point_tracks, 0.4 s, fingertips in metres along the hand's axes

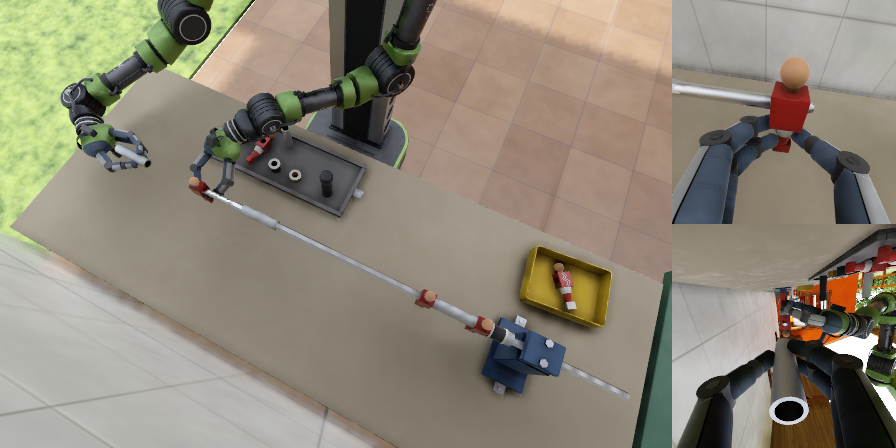R -485 -160 876, 89 42 -16, 45 -84 30, 12, tips 0 -17 145, 12 12 146, -12 14 147. L -316 -82 878, -38 93 4, -92 -38 12, 13, tips 0 16 145, 12 -17 147, -12 -13 147. Base. Camera 889, -1 -35 -94
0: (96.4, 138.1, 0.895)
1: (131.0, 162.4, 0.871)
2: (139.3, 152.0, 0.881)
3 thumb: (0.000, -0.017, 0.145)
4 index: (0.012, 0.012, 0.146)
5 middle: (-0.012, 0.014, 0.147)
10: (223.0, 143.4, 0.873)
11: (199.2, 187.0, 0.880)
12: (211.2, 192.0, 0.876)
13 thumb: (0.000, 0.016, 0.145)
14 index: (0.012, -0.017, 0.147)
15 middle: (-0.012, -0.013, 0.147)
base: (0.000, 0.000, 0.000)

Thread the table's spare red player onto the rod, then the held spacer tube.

0: (96.4, 138.1, 0.895)
1: (132.5, 160.4, 0.873)
2: (137.7, 154.0, 0.879)
3 thumb: (0.000, -0.005, 0.140)
4 index: (0.012, 0.003, 0.142)
5 middle: (-0.012, 0.003, 0.142)
10: (228.5, 145.9, 0.870)
11: (207.0, 190.7, 0.877)
12: (214.2, 193.7, 0.874)
13 thumb: (0.000, 0.001, 0.139)
14 index: (0.012, -0.001, 0.140)
15 middle: (-0.012, 0.001, 0.141)
